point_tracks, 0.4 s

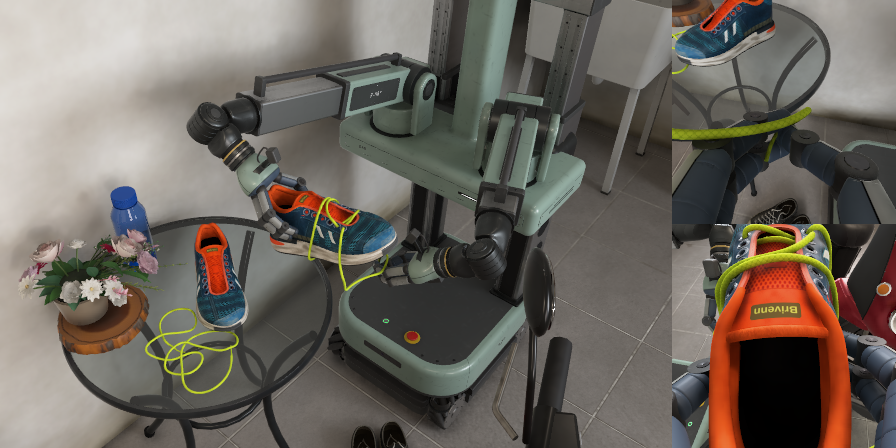R -67 -11 1217, 70 71 9, -48 55 -69, 74, tips 0 -48 145, 12 43 146, -12 42 147. L 97 93 1361, -74 11 67, 51 -55 66, 0, tips 0 2 145, 12 -3 147, -12 -1 146. Camera 1758, 1 -77 -64
0: (254.1, 171.2, 1.206)
1: (311.9, 204.1, 1.249)
2: (286.2, 231.3, 1.184)
3: (0.000, -0.048, 0.145)
4: (0.012, 0.043, 0.146)
5: (-0.012, 0.042, 0.147)
10: (428.8, 263.0, 1.281)
11: (383.3, 264.4, 1.368)
12: (378.8, 270.0, 1.354)
13: (0.000, 0.002, 0.145)
14: (0.012, -0.003, 0.147)
15: (-0.012, -0.001, 0.146)

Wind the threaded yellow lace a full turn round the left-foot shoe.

0: (258.1, 214.2, 1.254)
1: (312.0, 245.9, 1.292)
2: (292.1, 269.6, 1.238)
3: (0.000, -0.022, 0.142)
4: (0.012, 0.021, 0.142)
5: (-0.012, 0.020, 0.143)
10: (424.4, 213.1, 1.210)
11: (381.7, 221.7, 1.304)
12: (376.4, 227.0, 1.292)
13: (0.000, -0.020, 0.131)
14: (0.012, 0.015, 0.137)
15: (-0.012, 0.015, 0.137)
